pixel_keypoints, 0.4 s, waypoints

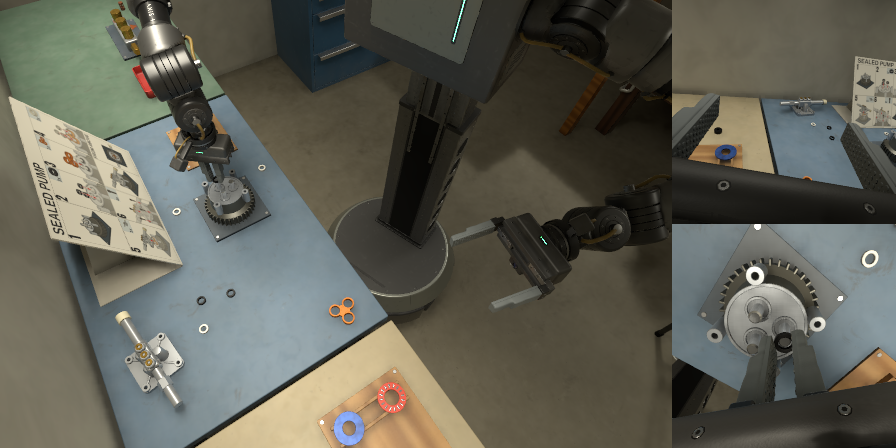R -284 -112 954, -1 54 84, -99 -10 5, 15. L 217 72 625, -94 31 -13, -33 -77 55, 110. Base. Camera 868, 1 -54 -84

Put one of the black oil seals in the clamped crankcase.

R369385525388438523375436523 L707531500 B500500500
